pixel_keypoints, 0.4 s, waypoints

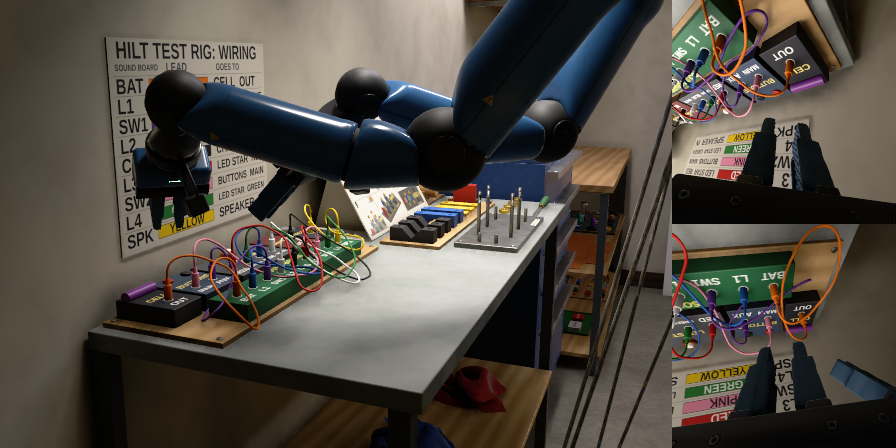R -108 -24 1072, -65 71 29, -25 16 -95, 20. L -240 -11 1024, -23 60 77, -93 8 -35, 20. Base. Camera 1236, -1 -98 -22

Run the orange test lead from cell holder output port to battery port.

R480315484433405485423409485 L333324480315418482343416482 B500500500
